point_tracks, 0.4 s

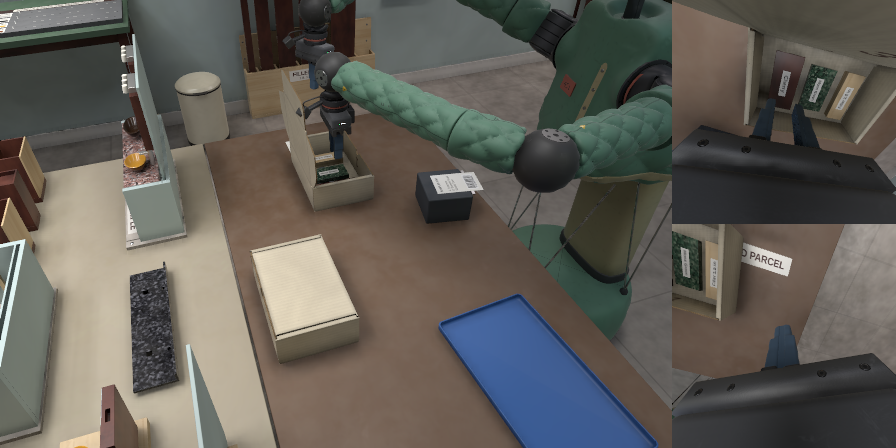R -64 -410 1526, -3 82 57, -73 -41 55, 0. L 0 -186 1312, 2 76 65, -29 -62 73, 25. Base. Camera 845, -2 -76 -65
0: (313.8, 41.8, 1.458)
1: (315.8, 84.3, 1.521)
2: (311.0, 82.5, 1.532)
10: (333.9, 106.4, 1.234)
11: (332.6, 144.8, 1.329)
12: (337.8, 154.0, 1.296)
base: (0.000, 0.000, 0.000)

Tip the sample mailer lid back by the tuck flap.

0: (313.7, 41.9, 1.458)
1: (315.7, 84.4, 1.521)
2: (310.9, 82.6, 1.532)
10: (329.5, 60.3, 1.162)
11: (329.9, 106.7, 1.248)
12: (332.3, 110.6, 1.233)
